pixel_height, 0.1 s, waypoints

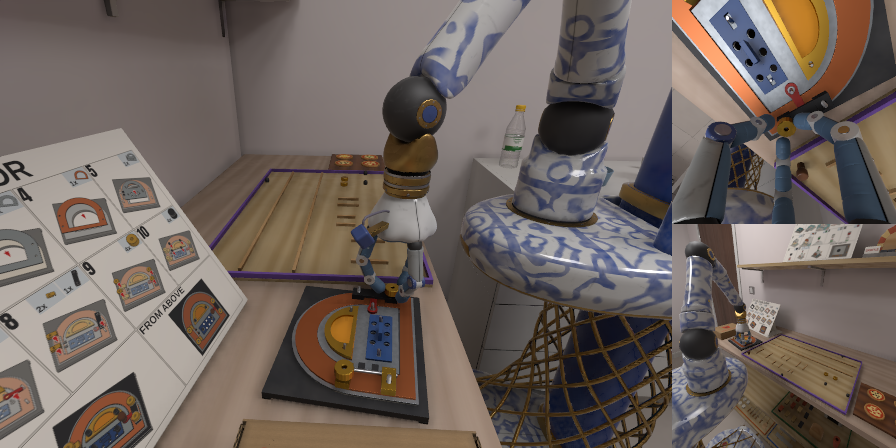R 91 303 433, -1 100 0, -31 0 95, 25, tips 0 -21 146, 19 10 146, -18 9 146. Base. Camera 348, 0 42 91, 100 -1 0

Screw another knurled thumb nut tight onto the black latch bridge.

R393284047501413500499t500500500i499500500m500500500 B500499500
